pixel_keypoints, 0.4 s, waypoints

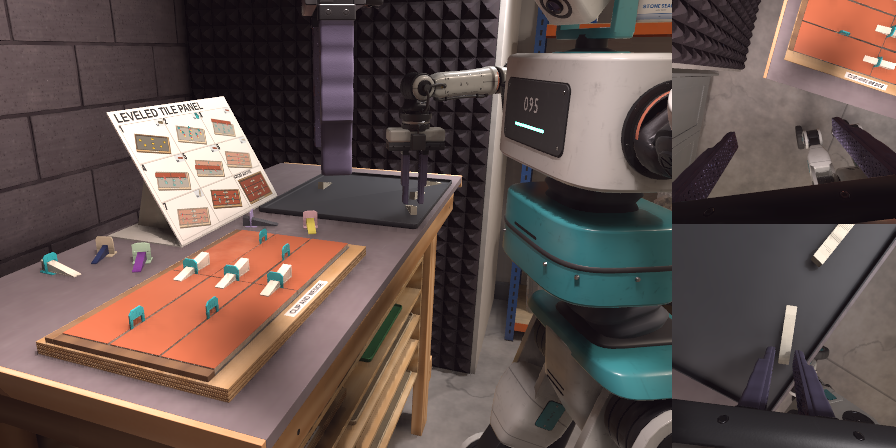R 184 -62 1280, 1 95 30, 100 -2 4, 25. L -5 -73 503, 0 95 31, -8 -31 95, 128. Base. Camera 1277, -1 -95 -31

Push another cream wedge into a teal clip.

R577400505566473505585473505 B500500500
